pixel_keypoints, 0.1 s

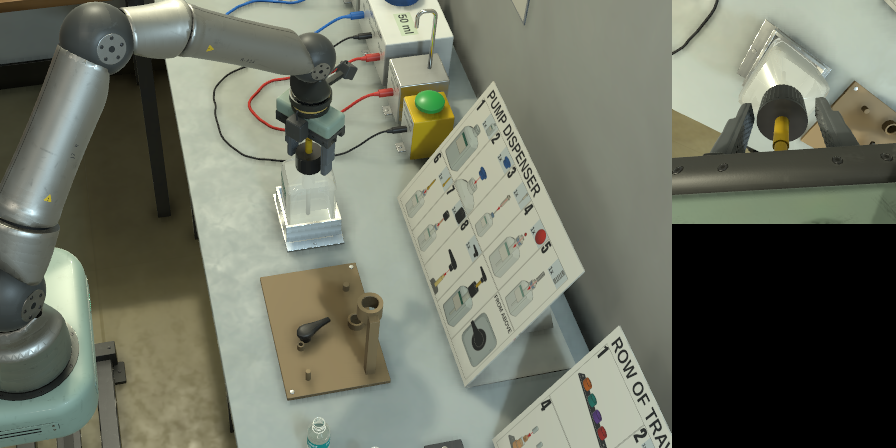R -45 -114 1910, -3 65 76, 78 49 -38, 62. Base. Camera 1529, 3 -66 -75

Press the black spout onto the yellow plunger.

R474316495 B500500500
